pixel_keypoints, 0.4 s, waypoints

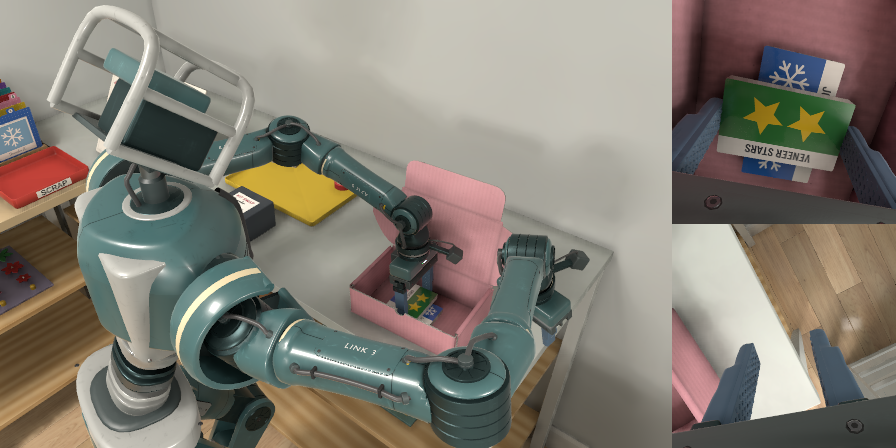R 343 180 986, 30 64 70, 56 48 -68, 40. L 166 158 1208, 10 84 53, -60 48 -64, 89. Base. Camera 882, -2 -80 -60

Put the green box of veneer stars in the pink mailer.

R694596500 L576542501562636497593588504 B500500500
